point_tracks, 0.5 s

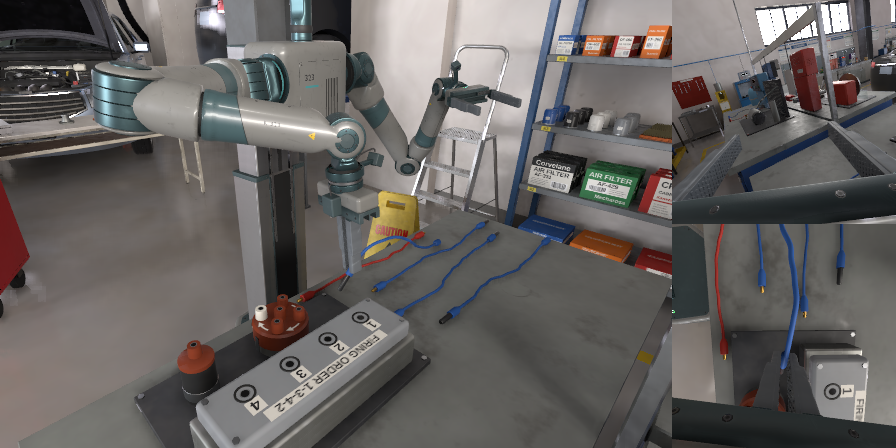R 32 80 799, 8 89 44, 58 32 -75, 10. L 459 -335 1140, 35 47 -81, -93 24 -27, 128. Base. Camera 573, 1 -90 -44
0: (346.8, 208.4, 0.746)
1: (346.5, 260.1, 0.810)
2: (355.8, 266.0, 0.787)
10: (469.9, 96.4, 1.237)
11: (474.3, 109.8, 1.121)
12: (517.2, 101.5, 1.160)
base: (0.000, 0.000, 0.000)

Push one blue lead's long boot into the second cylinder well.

0: (285.6, 239.9, 0.590)
1: (325.6, 278.4, 0.671)
2: (331.5, 284.3, 0.655)
10: (469.8, 96.5, 1.237)
11: (474.4, 109.9, 1.120)
12: (517.3, 101.5, 1.160)
